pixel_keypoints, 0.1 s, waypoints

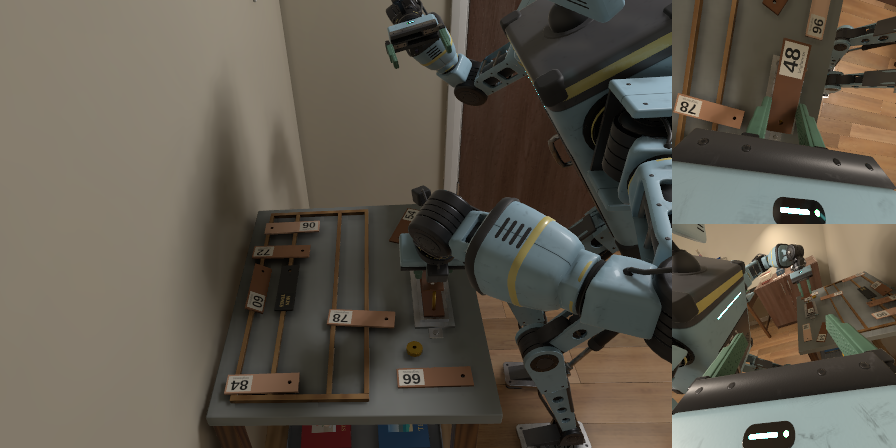R 193 -382 1229, 11 73 -68, -96 25 12, 110. L 165 81 940, 10 40 91, 100 -3 -9, 35. Base. Camera 754, -9 -78 -62

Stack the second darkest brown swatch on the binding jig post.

L599533498607569499581570498 B500500500
